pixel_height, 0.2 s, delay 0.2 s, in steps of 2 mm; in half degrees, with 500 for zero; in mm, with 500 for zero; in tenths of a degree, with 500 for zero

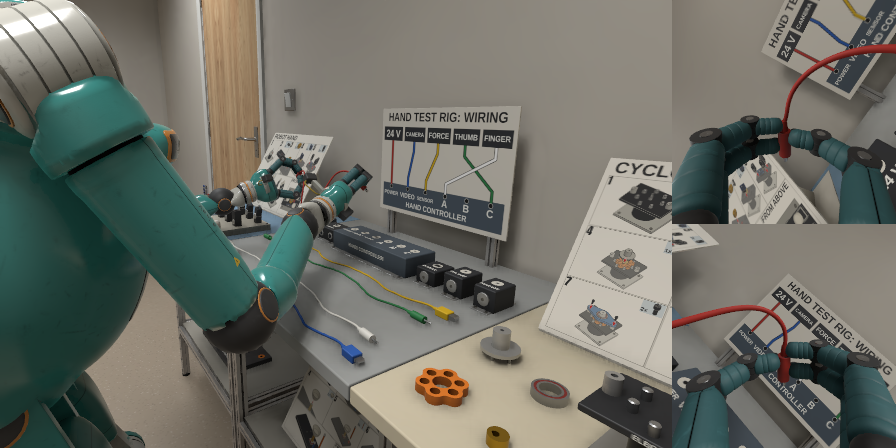R 57 141 957, 53 -27 80, 43 -73 -53, 5, tips 0 -12 128, 12 10 130, -12 11 129. L -94 150 1168, 86 -27 43, 40 88 -25, 5, tips 0 13 128, 12 -9 130, -12 -10 130. Base. Camera 1126, 0 25 97, 100 -1 0

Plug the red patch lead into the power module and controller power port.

R357191475520491561495t500510494i500491496m500492496 L308182472422505475495t500490493i500509495m500510495
